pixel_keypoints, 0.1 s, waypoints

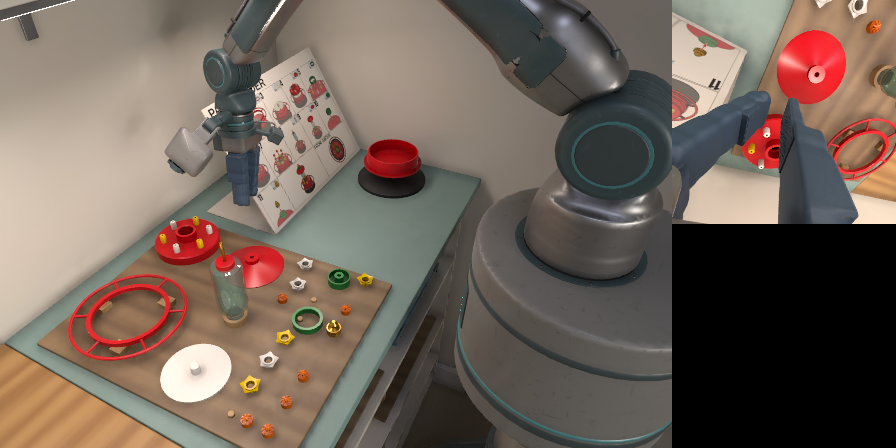R -184 -51 1000, -2 88 48, -29 45 -84, 16. Base. Camera 694, -1 -79 -61

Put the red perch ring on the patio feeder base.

R359410491370491488360503486 B500500500
